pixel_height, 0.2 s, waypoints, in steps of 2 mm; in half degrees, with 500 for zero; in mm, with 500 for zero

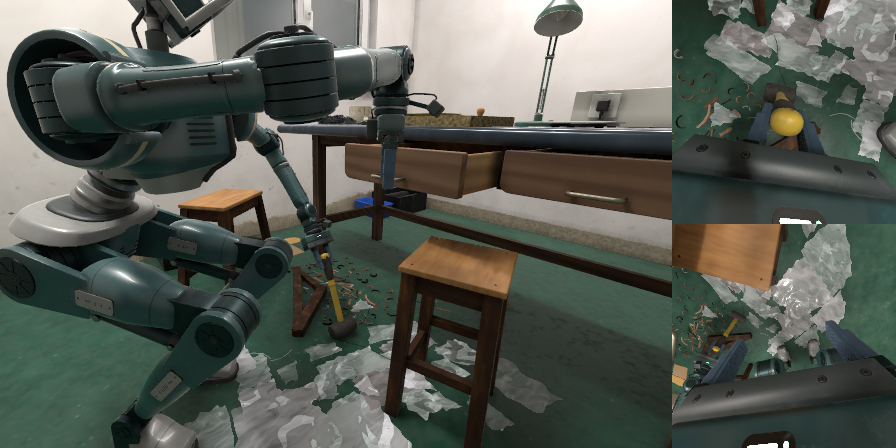R 105 106 647, 0 100 0, -10 0 -100, 110. L -32 501 1070, 37 84 -40, -81 8 -58, 33. Camera 768, 0 31 95, 100 -1 0

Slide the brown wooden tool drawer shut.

R386176331 L324263134500500500467
